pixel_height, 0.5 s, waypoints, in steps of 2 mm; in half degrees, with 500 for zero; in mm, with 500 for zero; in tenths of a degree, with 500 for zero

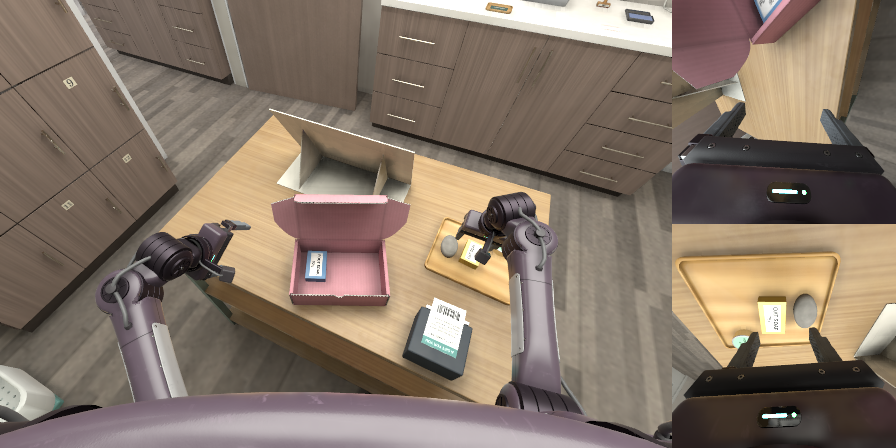R 362 663 416, 10 96 27, -91 -2 42, 71. L -246 616 366, 22 80 56, -50 58 -64, 110. Base. Camera 1562, 0 82 58, 100 0 0

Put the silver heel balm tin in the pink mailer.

R512232446491534503505 L232247473
